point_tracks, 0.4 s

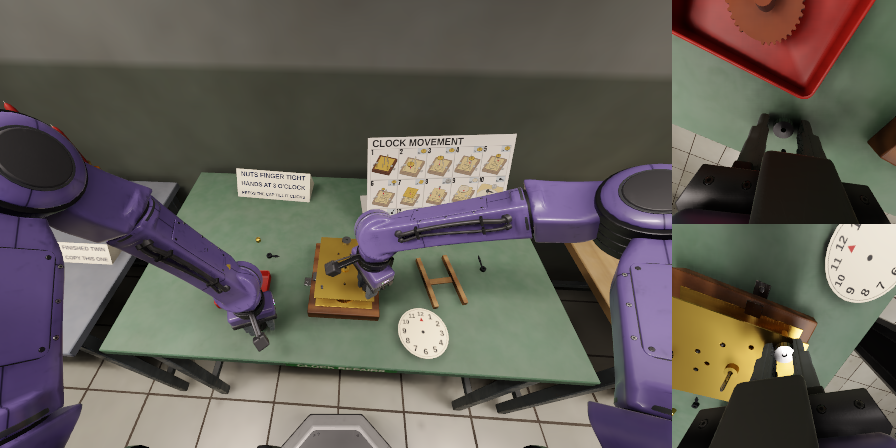R 75 152 659, 0 64 76, 48 67 -57, 24. L -183 251 678, 0 64 77, 96 -22 18, 38. Base. Head 0 50. Camera 696, 0 -64 -77
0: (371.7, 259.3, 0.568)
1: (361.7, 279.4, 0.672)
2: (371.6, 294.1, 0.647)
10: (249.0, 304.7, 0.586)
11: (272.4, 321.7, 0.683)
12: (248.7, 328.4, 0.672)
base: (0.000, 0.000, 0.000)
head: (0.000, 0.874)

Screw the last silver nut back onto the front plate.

0: (371.8, 258.5, 0.566)
1: (359.6, 275.5, 0.676)
2: (374.1, 297.0, 0.640)
10: (248.8, 304.2, 0.585)
11: (264.6, 323.5, 0.678)
12: (256.4, 325.8, 0.675)
